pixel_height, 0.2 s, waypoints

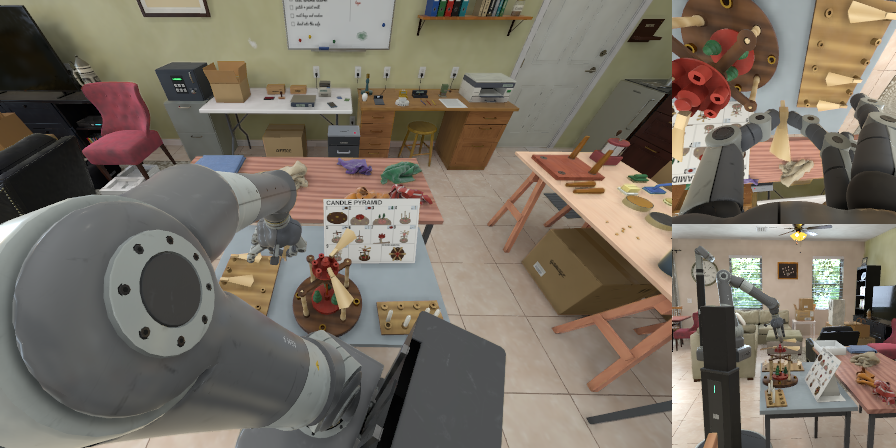R -157 569 462, -9 97 22, -100 -9 2, 5, tips 0 -16 175, 30 95 176, 0 12 177, -30 96 175. Base. Head -61 44. Camera 863, 0 70 72, 100 0 0

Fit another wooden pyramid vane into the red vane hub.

R297243317501475499495t500524489i500500500m500465480r500500500 B500500500
